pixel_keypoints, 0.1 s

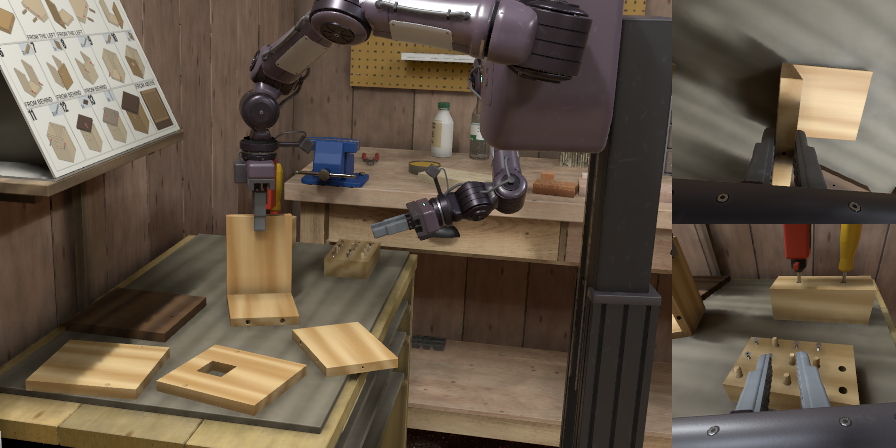R 87 13 1897, -96 29 3, -5 -26 97, 22. L -141 -2 1671, -2 97 26, 16 26 -95, 16. Base. Camera 595, 2 -97 -26

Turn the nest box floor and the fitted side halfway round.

R596483500 L414401500415498504412495494 B500500500
